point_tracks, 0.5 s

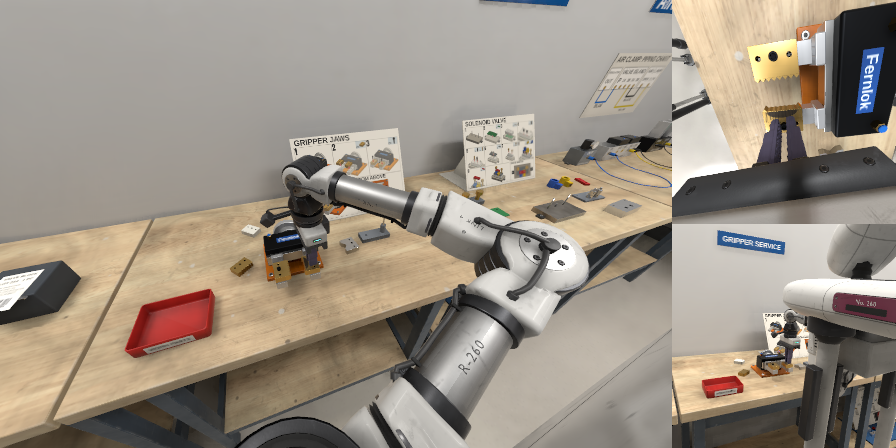R -61 86 564, 0 79 61, -40 -56 72, 9. Base. Camera 1384, 0 -79 -61
0: (307.1, 218.9, 0.490)
1: (312.6, 261.1, 0.553)
2: (308.9, 253.3, 0.574)
base: (0.000, 0.000, 0.000)

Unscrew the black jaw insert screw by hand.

0: (307.6, 218.8, 0.490)
1: (316.0, 257.2, 0.563)
2: (305.7, 256.6, 0.565)
